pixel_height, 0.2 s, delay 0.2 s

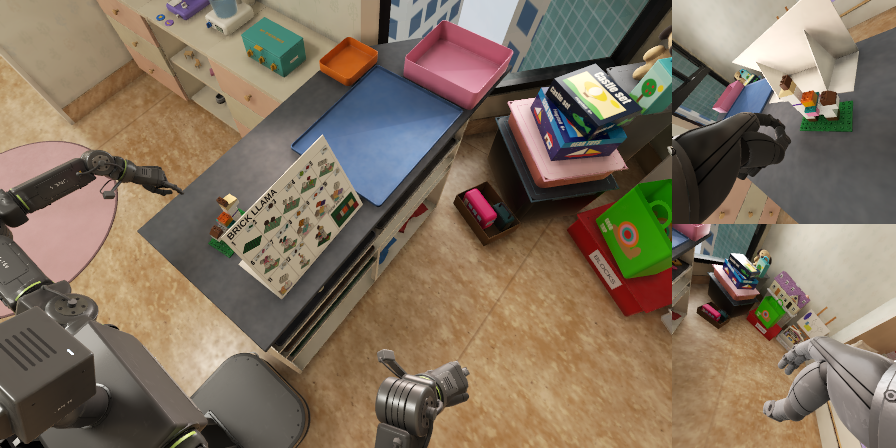R 151 797 62, -1 100 1, 93 0 37, 44, tips 12 11 104, 20 68 105, 5 68 106, -8 34 55, -18 33 50. L -578 972 606, 1 100 1, -98 1 -20, 0, tips 28 -66 79, 24 -92 102, 4 -34 54, -8 -32 49, -18 -31 46. Base. Camera 1157, -5 89 45, 100 6 0

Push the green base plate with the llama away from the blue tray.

R437378360t500499500i500500500r500500500l501500500 L161191194499500500500t500501501i501500501m500500500r500500501l500500500 B500500500
